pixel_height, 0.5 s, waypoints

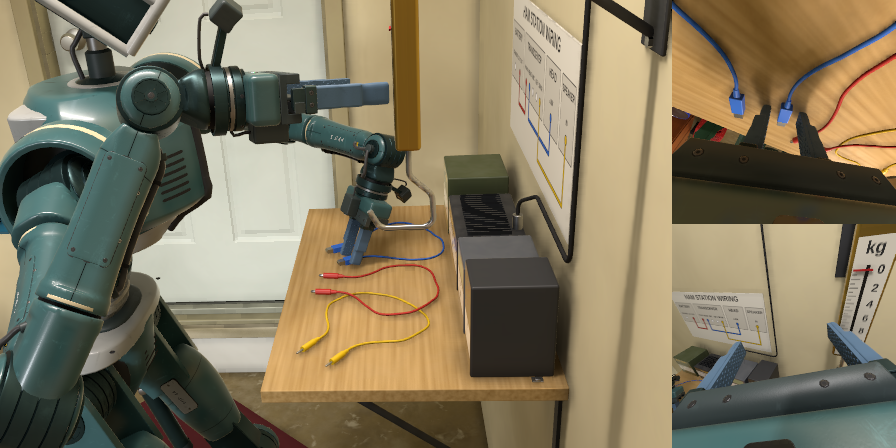R 9 189 762, 95 7 29, 30 -17 -94, 110. L -11 637 1295, -35 93 -15, 39 0 -92, 35. Base. Camera 655, -3 40 91, 100 6 0

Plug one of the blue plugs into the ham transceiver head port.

R355090467 L351255015 B500500500
